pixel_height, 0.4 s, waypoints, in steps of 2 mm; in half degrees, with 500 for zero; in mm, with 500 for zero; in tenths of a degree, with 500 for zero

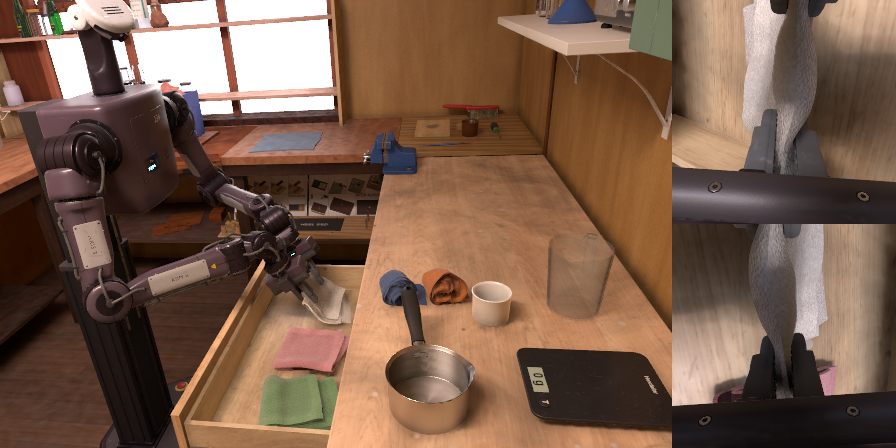R -120 721 1109, 52 85 6, 85 -51 -11, 10. L -106 721 1199, 49 85 -20, -85 52 12, 11. Base. Camera 1514, -3 42 91, 100 7 0

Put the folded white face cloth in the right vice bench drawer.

R307300394500500500496 L314282394499500503495 B500500500
